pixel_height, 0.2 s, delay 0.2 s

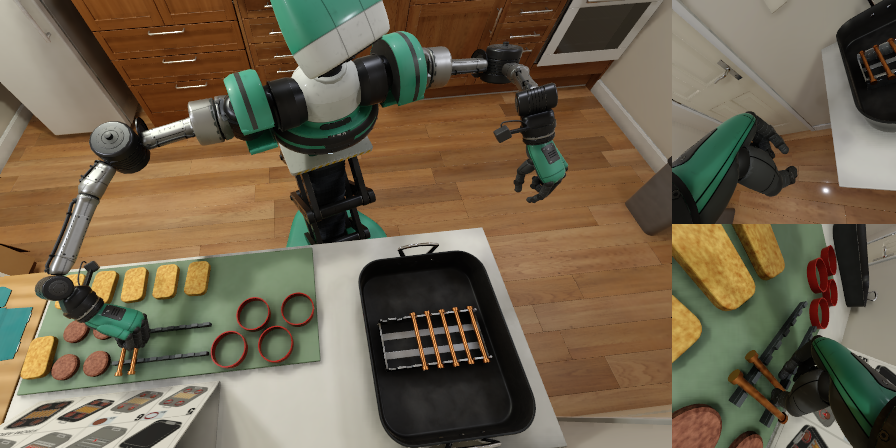R -508 803 148, -13 87 -48, 97 20 10, 6, tips 15 32 125, 15 62 126, 6 44 74, -10 40 66, -21 39 59. L 445 644 462, 0 100 0, -53 0 85, 10, tips 15 -29 124, 15 -64 125, 7 -44 74, -10 -40 66, -21 -39 59. Base. Camera 846, -2 86 51, 100 2 0

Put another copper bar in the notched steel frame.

R136343033500500500499t500500500i500499500m500500500r500500499l500500500 L524192202500500500501t500500500i500501500m500500500r500500500l500500500 B500500500
